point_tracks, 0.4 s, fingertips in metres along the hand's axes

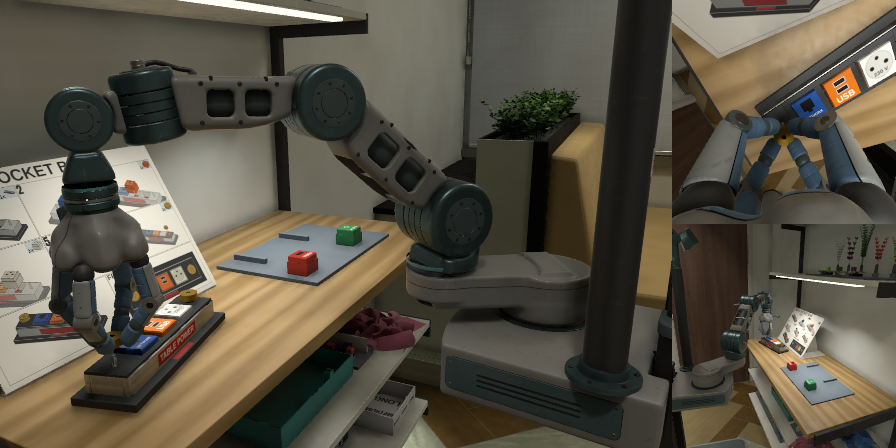R -275 135 692, 3 96 27, 100 -2 -4, 20, tips 0 -20 156, 20 0 157, 0 19 156, -19 0 156. Base. Camera 392, -2 -96 -26
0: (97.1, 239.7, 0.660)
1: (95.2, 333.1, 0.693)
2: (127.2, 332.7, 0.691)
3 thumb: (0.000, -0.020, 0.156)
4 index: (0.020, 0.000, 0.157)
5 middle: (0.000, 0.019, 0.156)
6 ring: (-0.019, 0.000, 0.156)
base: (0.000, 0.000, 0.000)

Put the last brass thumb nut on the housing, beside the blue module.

0: (96.3, 239.6, 0.659)
1: (99.3, 333.3, 0.691)
2: (119.8, 333.1, 0.690)
3 thumb: (0.000, -0.008, 0.150)
4 index: (-0.003, 0.000, 0.143)
5 middle: (0.000, -0.002, 0.144)
6 ring: (0.004, 0.000, 0.143)
